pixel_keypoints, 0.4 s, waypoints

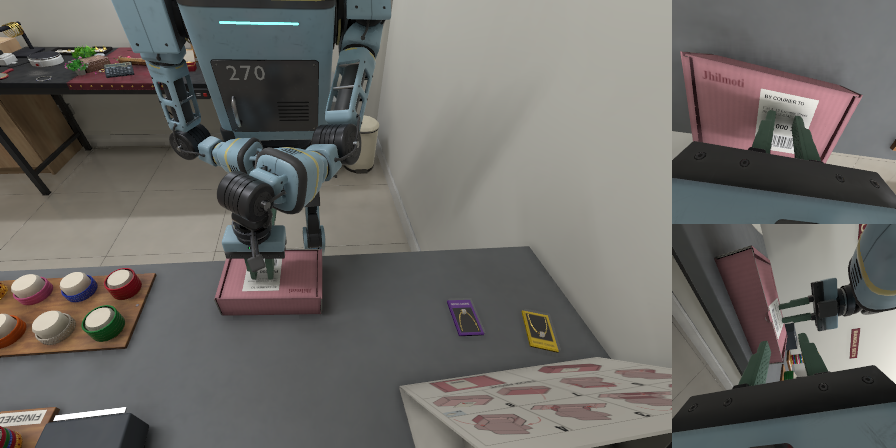R -167 -17 759, 3 76 -65, 5 -65 -76, 40. L -158 104 650, -4 72 69, -100 -1 -5, 24. Base. Camera 1374, 3 -72 -69

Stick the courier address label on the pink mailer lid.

R437442500434501500431477500 L419517514416574513437574513 B500500500
